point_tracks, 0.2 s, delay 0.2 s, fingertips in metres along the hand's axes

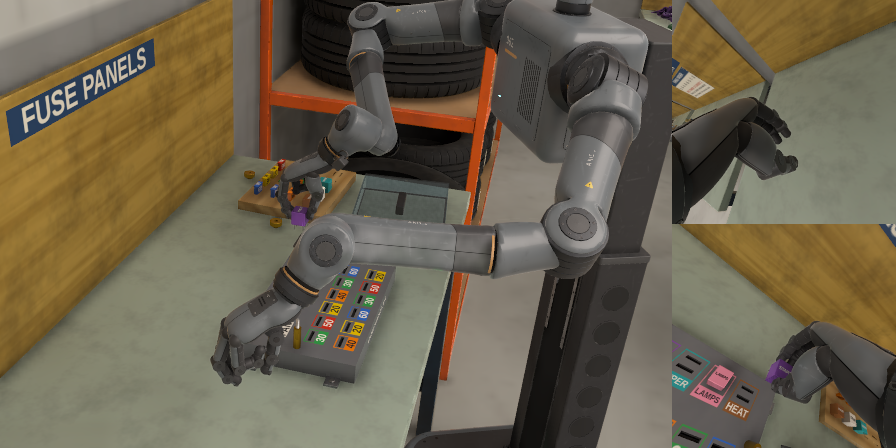R -75 -26 1592, -5 88 46, -96 -17 23, 23, tips 16 26 123, 25 65 125, 6 66 124, -14 43 56. L -123 207 1113, -4 89 45, 94 -12 32, 30, tips 17 -24 124, 26 -70 125, 6 -70 124, -13 -40 67. Base. Camera 872, 5 -88 -46
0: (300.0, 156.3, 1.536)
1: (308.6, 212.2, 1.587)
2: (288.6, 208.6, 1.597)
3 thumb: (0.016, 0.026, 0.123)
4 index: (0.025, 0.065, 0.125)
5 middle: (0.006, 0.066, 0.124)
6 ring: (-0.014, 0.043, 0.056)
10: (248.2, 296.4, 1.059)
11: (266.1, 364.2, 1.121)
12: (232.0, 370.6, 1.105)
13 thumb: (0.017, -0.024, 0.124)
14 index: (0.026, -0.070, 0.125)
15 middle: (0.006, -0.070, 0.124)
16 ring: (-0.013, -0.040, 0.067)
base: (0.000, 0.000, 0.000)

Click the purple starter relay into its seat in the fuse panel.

0: (289.3, 174.6, 1.446)
1: (295.2, 232.5, 1.499)
2: (281.2, 229.9, 1.505)
3 thumb: (0.023, 0.067, 0.104)
4 index: (0.023, 0.041, 0.116)
5 middle: (0.006, 0.047, 0.115)
6 ring: (-0.013, 0.042, 0.057)
10: (248.2, 296.4, 1.058)
11: (266.2, 364.1, 1.121)
12: (231.8, 370.6, 1.104)
13 thumb: (0.017, -0.023, 0.124)
14 index: (0.025, -0.071, 0.125)
